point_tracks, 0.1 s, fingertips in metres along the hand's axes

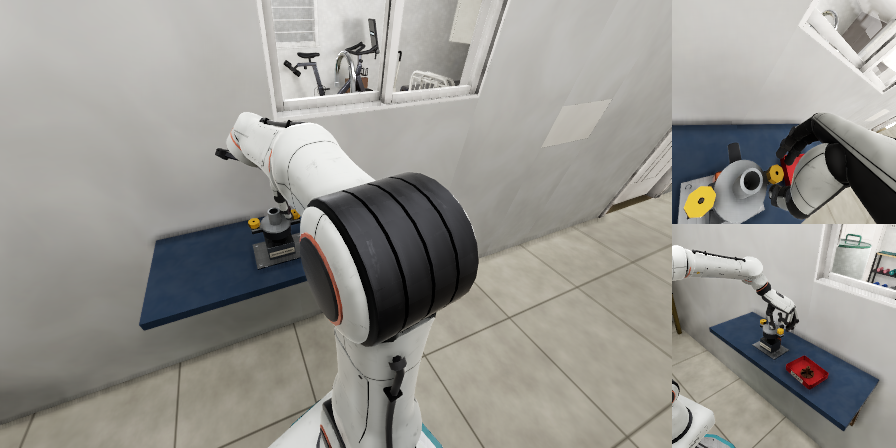R -124 -50 771, 0 77 64, 39 -59 70, 45, tips 19 33 176, 34 101 178, 10 99 178, -14 58 88, -31 56 79. Base. Camera 613, 0 -77 -64
0: (288.2, 169.8, 0.694)
1: (287.3, 212.4, 0.748)
2: (298.5, 200.2, 0.794)
3 thumb: (0.019, 0.033, 0.176)
4 index: (0.034, 0.101, 0.178)
5 middle: (0.010, 0.099, 0.178)
6 ring: (-0.014, 0.058, 0.088)
7 little: (-0.031, 0.056, 0.079)
base: (0.000, 0.000, 0.000)

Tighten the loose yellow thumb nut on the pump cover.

0: (287.0, 159.0, 0.668)
1: (286.9, 204.0, 0.722)
2: (297.1, 191.8, 0.769)
3 thumb: (0.020, 0.034, 0.176)
4 index: (0.034, 0.100, 0.178)
5 middle: (0.009, 0.099, 0.178)
6 ring: (-0.014, 0.058, 0.091)
7 little: (-0.030, 0.056, 0.080)
base: (0.000, 0.000, 0.001)
